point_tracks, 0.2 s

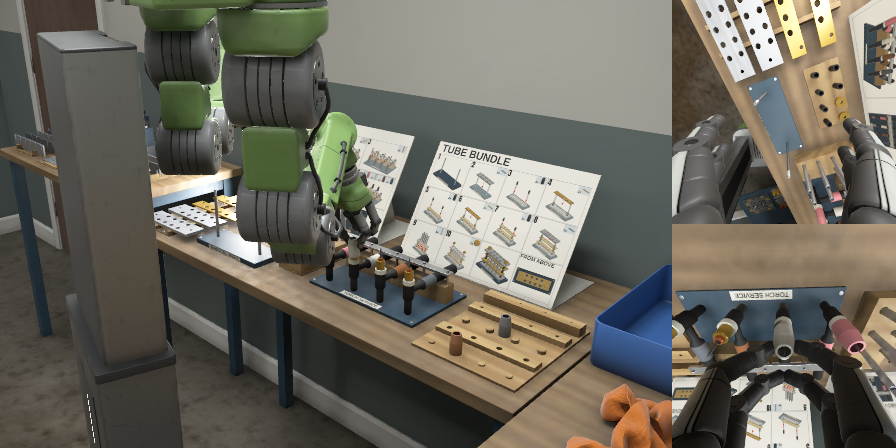R 52 27 1469, 23 80 56, -71 -25 66, 15, tips 18 -15 146, 18 16 147, -18 5 144, -18 -6 143. L -255 -158 1717, 0 93 36, 92 -14 37, 126, tips 18 74 147, 18 -74 147, -18 -74 147, -18 74 147. Base. Camera 1529, 0 -93 -35
0: (346.9, 189.8, 1.402)
1: (365.2, 237.9, 1.457)
2: (353.3, 233.6, 1.480)
3: (0.018, -0.015, 0.146)
4: (0.018, 0.016, 0.147)
5: (-0.018, 0.005, 0.144)
6: (-0.018, -0.006, 0.143)
10: (230.9, 112.7, 1.674)
11: (261.4, 157.0, 1.743)
12: (204.9, 163.2, 1.690)
13: (0.018, 0.074, 0.147)
14: (0.018, -0.074, 0.147)
15: (-0.018, -0.074, 0.147)
16: (-0.018, 0.074, 0.147)
base: (0.000, 0.000, 0.000)

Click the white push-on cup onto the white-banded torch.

0: (346.8, 193.3, 1.403)
1: (362.5, 240.3, 1.464)
2: (355.7, 237.8, 1.477)
3: (0.018, 0.011, 0.132)
4: (0.018, -0.021, 0.125)
5: (-0.018, -0.022, 0.126)
6: (-0.018, 0.022, 0.126)
10: (230.9, 112.7, 1.674)
11: (261.4, 156.9, 1.743)
12: (204.9, 163.2, 1.689)
